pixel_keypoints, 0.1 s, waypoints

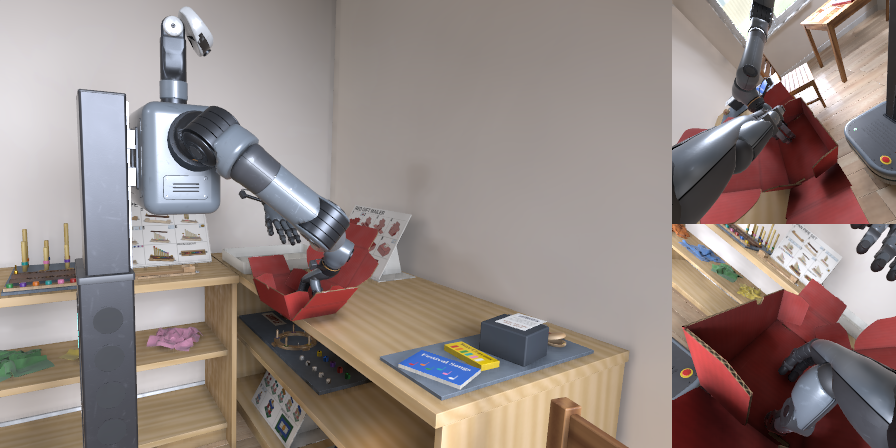R -80 253 1397, -9 99 10, -59 -13 80, 55, tips 17 11 124, 27 82 125, 6 82 125, -13 40 67. L -213 62 1534, -7 99 15, -61 -16 78, 28, tips 58 -103 74, 33 -142 96, 6 -153 101, -22 -144 97. Base. Camera 1216, 3 -99 -13

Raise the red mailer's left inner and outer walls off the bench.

R476566500481628495466618501t500500500i500500500m500502502r500500500 L439475498434525500442530495i500499500m500500500r500498499 B500500500
